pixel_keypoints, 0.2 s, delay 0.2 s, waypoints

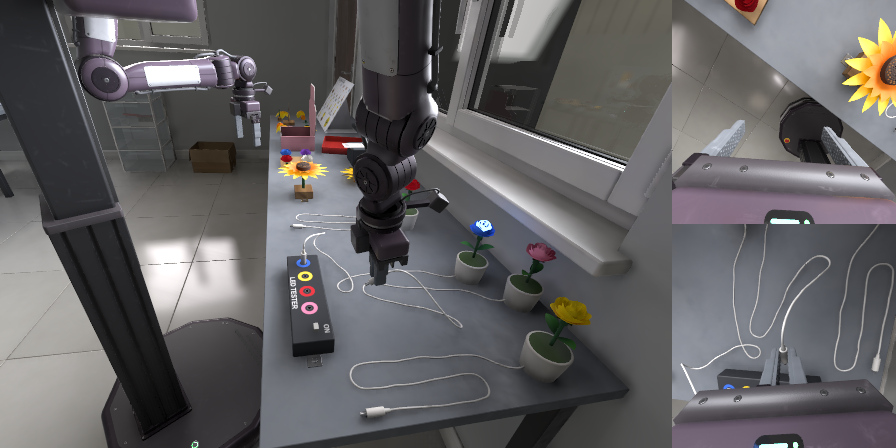R 74 89 552, 4 77 63, 25 60 -76, 10. L -293 -286 1036, -5 86 50, 65 41 -64, 110. Base. Camera 456, 5 -86 -50

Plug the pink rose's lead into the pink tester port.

R503493441520553461525566477 L408313500421378500403364500 B500499500
